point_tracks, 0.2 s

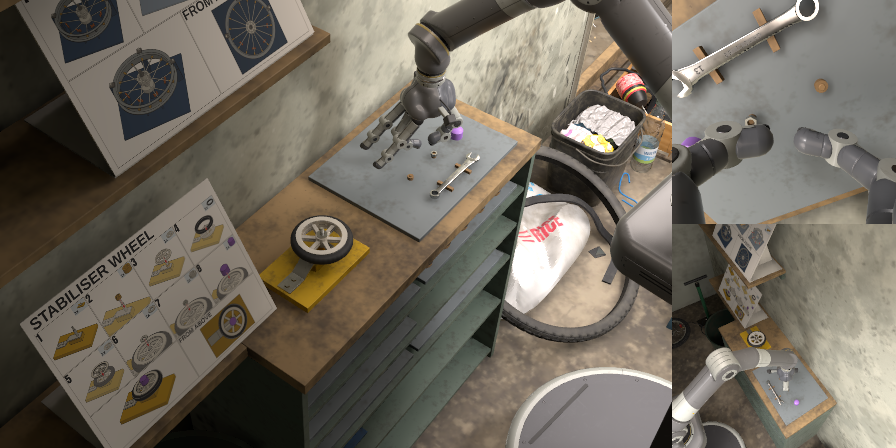R 192 -173 2012, 0 69 72, -94 25 -24, 16, tips 0 -21 158, 30 119 162, 0 18 160, -30 124 157. Camera 1424, 0 -69 -73
0: (427.5, 99.7, 1.925)
1: (430.8, 141.3, 2.017)
2: (415.9, 145.0, 2.008)
3: (0.000, -0.021, 0.158)
4: (0.030, 0.119, 0.162)
5: (0.000, 0.018, 0.160)
6: (-0.030, 0.124, 0.157)

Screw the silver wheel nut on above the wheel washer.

0: (435.1, 100.2, 1.957)
1: (438.2, 141.0, 2.048)
2: (423.6, 144.8, 2.040)
4: (0.030, 0.124, 0.157)
5: (0.000, 0.017, 0.160)
